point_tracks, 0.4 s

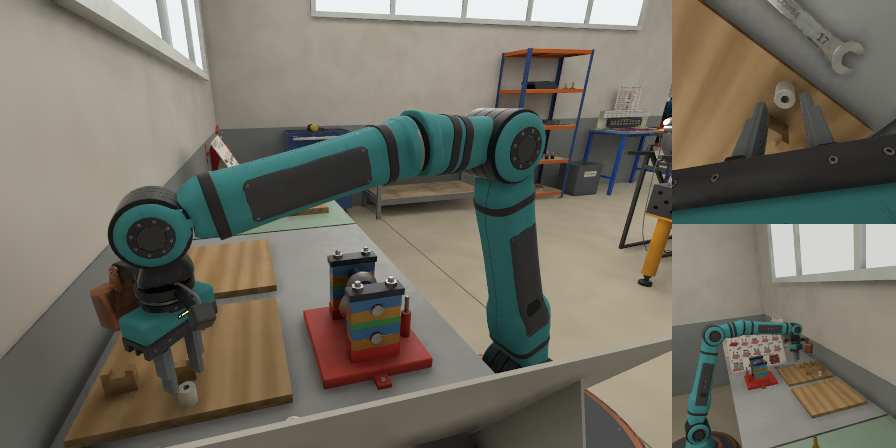R -216 212 489, 1 94 34, -44 31 -84, 34. Base. Camera 1282, -1 -94 -34
0: (168.0, 299.2, 0.448)
1: (197.8, 359.8, 0.512)
2: (166.7, 385.7, 0.467)
base: (0.000, 0.000, 0.000)

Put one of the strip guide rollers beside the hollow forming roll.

0: (169.0, 309.2, 0.452)
1: (198.5, 368.1, 0.516)
2: (167.7, 394.5, 0.471)
